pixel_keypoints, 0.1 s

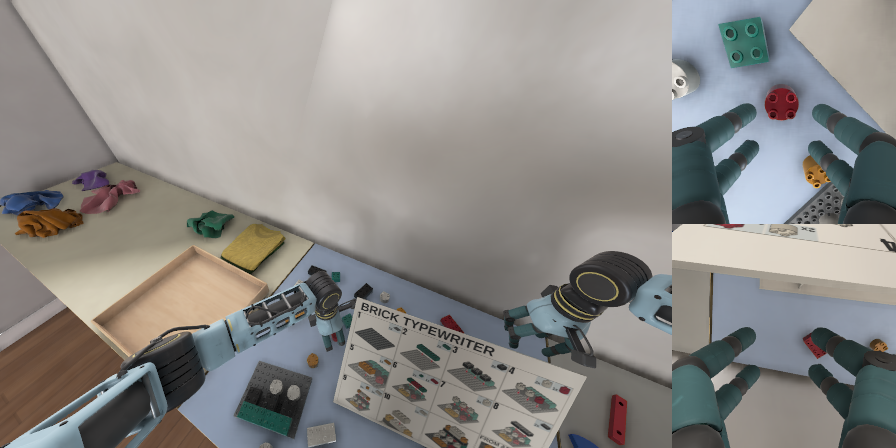R 410 244 500, 0 74 67, -97 -16 19, 45, tips 19 -31 131, 19 30 131, -19 30 131, -19 -30 131. L -16 322 687, 6 76 65, 34 59 -73, 45, tips 19 31 131, 19 -31 131, -19 -31 131, -19 31 131. Base. Camera 738, 0 -74 -67

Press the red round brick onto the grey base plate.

Ri500500500m500500500r500500500 L490635517496677524491653507t500495499i500507499m500507499r500493499 B500500500
